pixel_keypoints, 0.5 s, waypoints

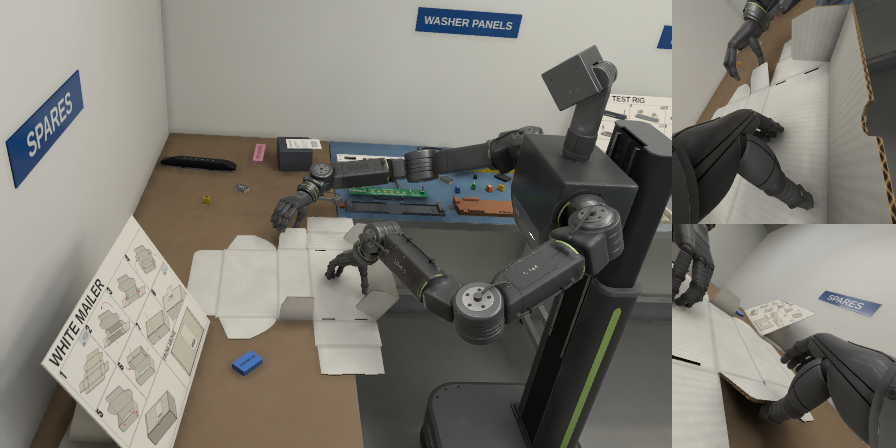R -129 17 1653, -36 93 -5, -35 -19 -92, 58, tips 12 4 105, 18 74 106, 4 75 105, -10 75 102, -24 77 91. L 36 143 1514, -4 88 48, 70 37 -61, 81, tips 12 8 104, 18 -89 104, 3 -91 104, -11 -90 102, -23 -87 86. Base. Camera 1709, 8 -86 -51

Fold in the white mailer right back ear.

R468444459457512457446505460t501501500i500501500m500500500r500500500l500500500 L515524504528600501499577502t500503500i500500500m501501501r500500500l500499499 B500500500
